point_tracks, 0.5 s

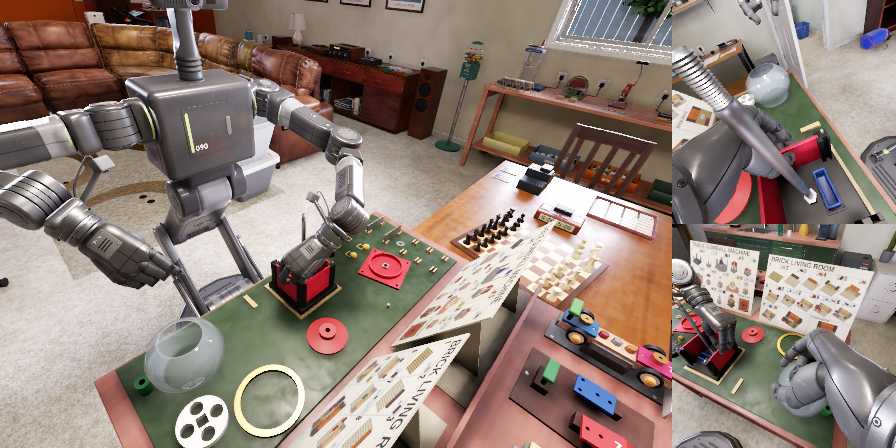R -315 80 597, 29 44 85, 78 41 -48, 14, tips 15 26 124, 15 68 126, 6 43 74, -10 41 66, -21 39 59. L -119 131 787, -36 66 66, 67 -31 68, 1, tips 16 -37 124, 24 -53 126, 7 -53 125, -10 -43 55, -22 -42 51. Base. Camera 680, 7 -80 -59
0: (113.4, 240.3, 0.495)
1: (164.9, 260.6, 0.606)
2: (174.5, 269.2, 0.589)
3: (0.015, 0.026, 0.124)
4: (0.015, 0.068, 0.126)
5: (0.006, 0.043, 0.074)
6: (-0.010, 0.041, 0.066)
7: (-0.021, 0.039, 0.059)
10: (301.6, 246.3, 0.707)
11: (290.9, 273.6, 0.794)
12: (284.4, 277.2, 0.779)
13: (0.016, -0.037, 0.124)
14: (0.024, -0.053, 0.126)
15: (0.007, -0.053, 0.125)
16: (-0.010, -0.043, 0.055)
17: (-0.022, -0.042, 0.051)
base: (0.000, 0.000, 0.000)

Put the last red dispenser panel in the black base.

7: (-0.021, 0.040, 0.058)
10: (302.9, 243.6, 0.699)
11: (294.7, 270.2, 0.791)
12: (282.7, 276.8, 0.765)
13: (0.016, -0.027, 0.124)
14: (0.024, -0.065, 0.126)
15: (0.007, -0.064, 0.125)
16: (-0.010, -0.042, 0.057)
17: (-0.022, -0.041, 0.052)
